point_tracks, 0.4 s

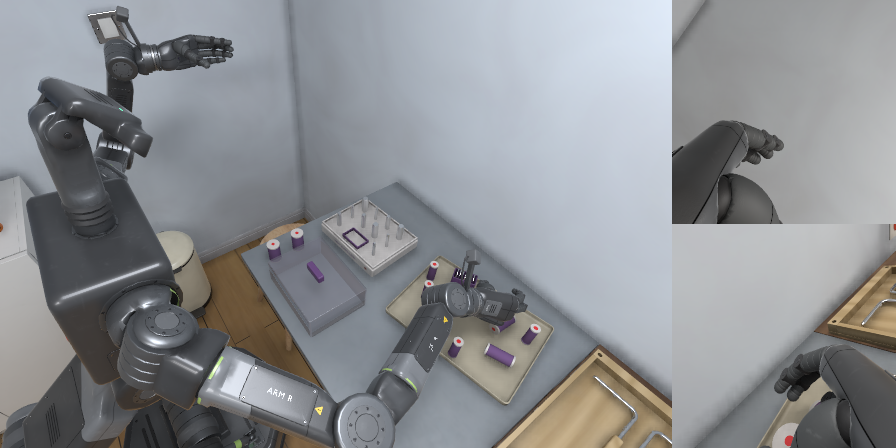R 392 158 875, 40 -11 91, 87 35 -34, 51, tips 15 13 124, 24 79 126, 6 80 125, -10 40 66, -21 39 60. L -296 -422 909, 96 27 -9, -27 72 -64, 96, tips 15 12 123, 21 -106 124, 4 -106 125, -13 -107 122, -28 -104 102. Base. Camera 823, 0 -70 -71
0: (499.4, 304.4, 0.765)
1: (484.0, 282.8, 0.887)
2: (514.2, 295.1, 0.863)
3: (0.015, 0.013, 0.124)
4: (0.024, 0.079, 0.126)
5: (0.006, 0.080, 0.125)
6: (-0.010, 0.040, 0.066)
7: (-0.021, 0.039, 0.060)
10: (171.7, 42.3, 0.920)
11: (204.4, 63.4, 0.872)
12: (226.6, 43.8, 0.946)
13: (0.015, 0.012, 0.123)
14: (0.021, -0.106, 0.124)
15: (0.004, -0.106, 0.125)
16: (-0.013, -0.107, 0.122)
17: (-0.028, -0.104, 0.102)
base: (0.000, 0.000, 0.000)

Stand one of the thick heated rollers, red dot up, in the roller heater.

0: (497.2, 306.0, 0.767)
1: (482.5, 284.4, 0.888)
2: (511.9, 296.4, 0.864)
3: (0.015, 0.015, 0.124)
5: (0.006, 0.079, 0.125)
6: (-0.010, 0.041, 0.066)
7: (-0.021, 0.040, 0.060)
10: (171.8, 42.2, 0.920)
11: (204.4, 63.3, 0.872)
12: (226.6, 43.7, 0.946)
